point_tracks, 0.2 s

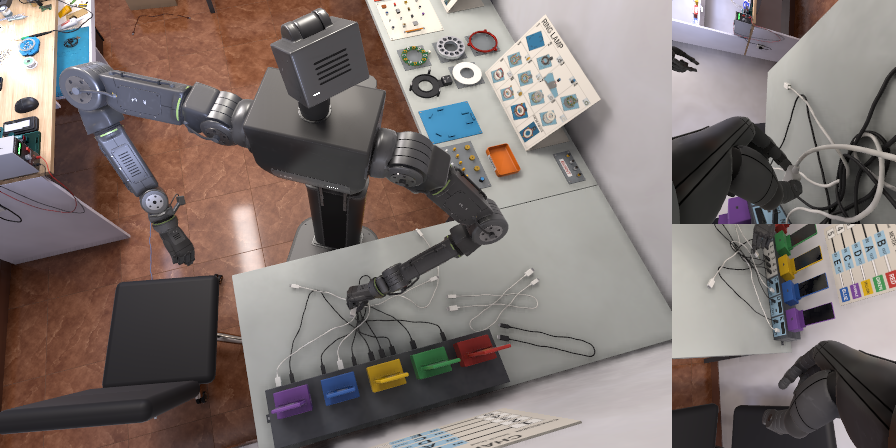R -442 101 1112, -27 65 71, 77 59 -25, 15, tips 13 20 105, 13 59 105, 6 37 62, -8 34 55, -18 33 50. L 58 270 1234, -16 83 54, 96 26 -11, 6, tips 13 -26 104, 13 -50 105, 6 -38 53, -9 -36 47, -19 -35 43. Base. Camera 2103, -1 -38 -93
0: (181.9, 231.5, 1.027)
1: (178.7, 254.0, 1.117)
2: (186.8, 261.4, 1.108)
3: (0.013, 0.020, 0.105)
4: (0.013, 0.059, 0.105)
5: (0.006, 0.037, 0.062)
6: (-0.008, 0.034, 0.055)
7: (-0.018, 0.033, 0.050)
10: (360.5, 278.9, 1.169)
11: (356.9, 307.9, 1.233)
12: (349.2, 305.6, 1.235)
13: (0.013, -0.026, 0.104)
14: (0.013, -0.050, 0.105)
15: (0.006, -0.038, 0.053)
16: (-0.009, -0.036, 0.047)
17: (-0.019, -0.035, 0.043)
base: (0.000, 0.000, 0.000)

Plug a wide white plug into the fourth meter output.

0: (181.9, 231.5, 1.027)
1: (178.7, 254.0, 1.117)
2: (186.8, 261.5, 1.108)
5: (0.006, 0.036, 0.061)
7: (-0.018, 0.033, 0.049)
10: (339.0, 292.8, 1.156)
11: (339.9, 321.3, 1.219)
12: (333.7, 320.7, 1.220)
13: (0.014, -0.038, 0.101)
14: (0.015, -0.038, 0.101)
16: (-0.009, -0.037, 0.047)
17: (-0.018, -0.035, 0.043)
